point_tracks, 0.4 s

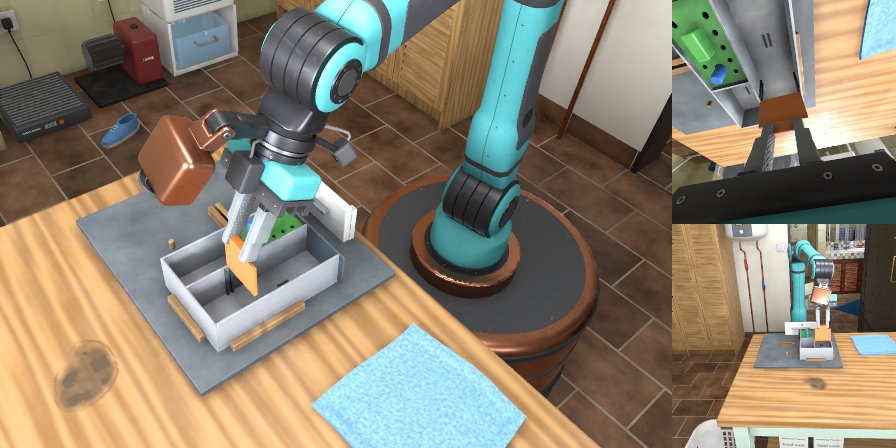R -109 21 710, -38 82 43, 63 57 -52, 25. Camera 659, 6 -71 -70
0: (276.2, 150.7, 0.659)
1: (230.0, 230.2, 0.722)
2: (251.5, 253.0, 0.699)

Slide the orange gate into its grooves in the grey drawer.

0: (276.4, 170.4, 0.678)
1: (237.1, 252.3, 0.735)
2: (246.5, 262.4, 0.724)
